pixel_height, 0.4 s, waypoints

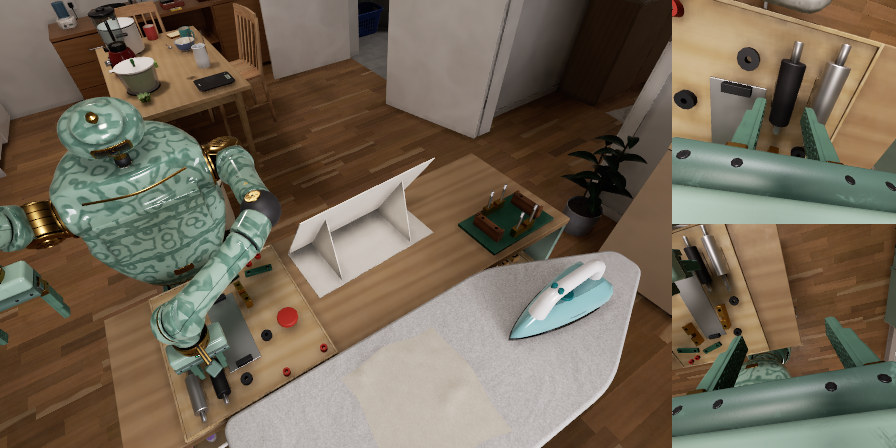R -571 560 332, -1 100 0, -87 0 -50, 89. L -331 807 352, 0 100 0, -86 0 -51, 41. Base. Camera 889, -5 72 69, 100 6 0

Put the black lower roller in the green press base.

R032322329 L217377027499500500500 B500500500
